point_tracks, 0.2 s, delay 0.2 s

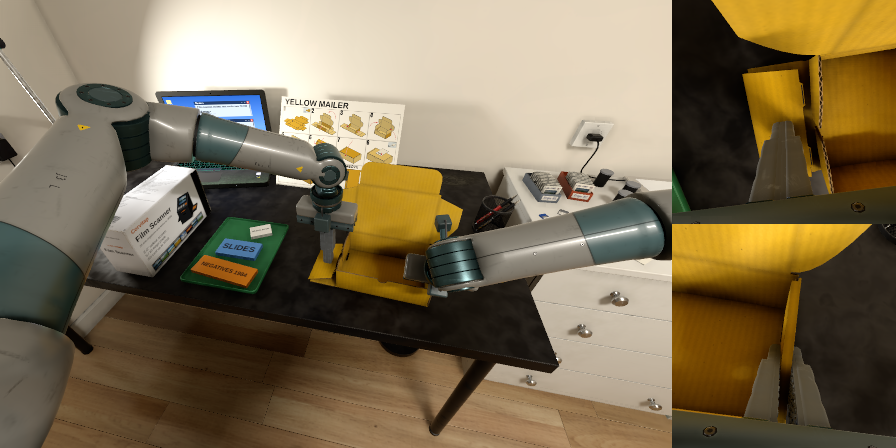R 220 130 675, 16 26 95, 97 15 -21, 9. L -19 83 723, 0 76 65, 96 17 -20, 0. Base. Head 12 40. Camera 560, 0 -77 -64
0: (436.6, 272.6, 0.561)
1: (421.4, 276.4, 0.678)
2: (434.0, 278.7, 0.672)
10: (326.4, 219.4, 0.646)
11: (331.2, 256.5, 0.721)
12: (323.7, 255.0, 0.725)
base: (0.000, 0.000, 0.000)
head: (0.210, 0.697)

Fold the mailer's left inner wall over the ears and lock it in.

0: (435.1, 275.4, 0.567)
1: (422.5, 279.4, 0.683)
2: (431.4, 281.0, 0.678)
10: (299.4, 211.5, 0.653)
11: (307.1, 249.2, 0.729)
12: (299.6, 247.7, 0.733)
base: (0.000, 0.000, -0.001)
head: (0.208, 0.697)
